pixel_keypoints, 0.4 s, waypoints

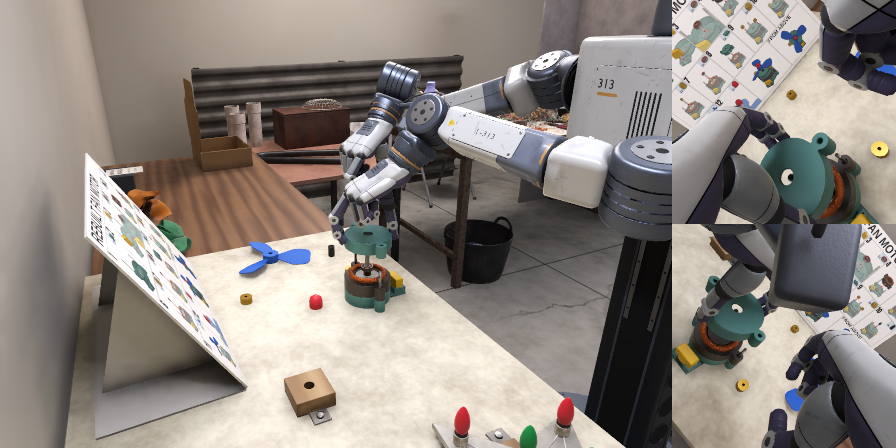R 62 -67 946, 2 93 38, -72 27 -63, 19, tips 17 23 107, 17 71 108, 7 44 74, -10 40 66, -21 39 59. L 53 17 839, 1 92 38, 99 -5 11, 77, tips 15 3 125, 24 -89 125, 6 -89 125, -10 -43 56, -22 -42 51. Base. Camera 462, -2 -92 -38

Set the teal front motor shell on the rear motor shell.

R531359500536446498524452502t500500500i500500500m500500500r500500500l500500500 L529430511552526507505530509t500482502i499508500m500510499r500500500l500500500 B500500500
